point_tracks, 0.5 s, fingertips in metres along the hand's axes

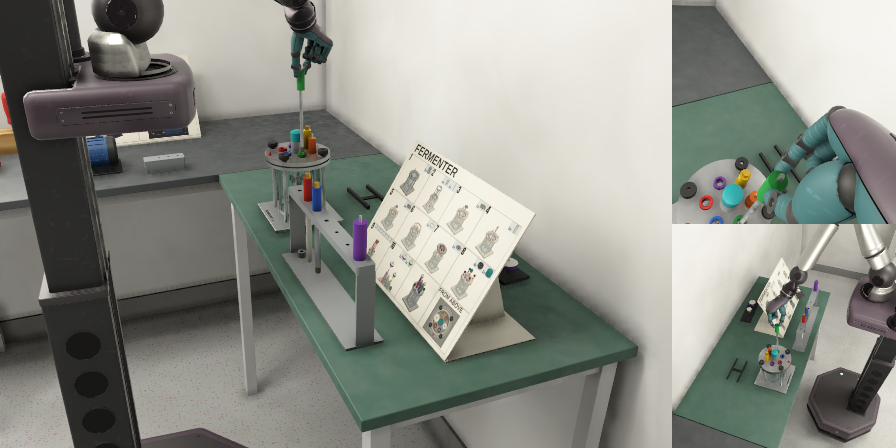R -80 -356 1492, -22 80 56, 55 -38 75, 5, tips 16 32 124, 16 61 125, 7 45 63, -10 43 56, -22 42 51. Base. Camera 711, 0 -90 -43
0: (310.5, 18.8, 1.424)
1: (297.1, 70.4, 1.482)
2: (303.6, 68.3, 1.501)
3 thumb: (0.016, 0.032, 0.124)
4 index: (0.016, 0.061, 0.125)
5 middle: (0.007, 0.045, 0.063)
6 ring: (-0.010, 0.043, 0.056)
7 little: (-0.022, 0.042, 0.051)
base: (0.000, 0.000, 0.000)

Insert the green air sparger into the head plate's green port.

0: (310.6, 52.4, 1.454)
1: (298.3, 101.3, 1.515)
2: (303.3, 99.2, 1.530)
3 thumb: (0.017, 0.045, 0.120)
4 index: (0.018, 0.048, 0.121)
6 ring: (-0.011, 0.044, 0.055)
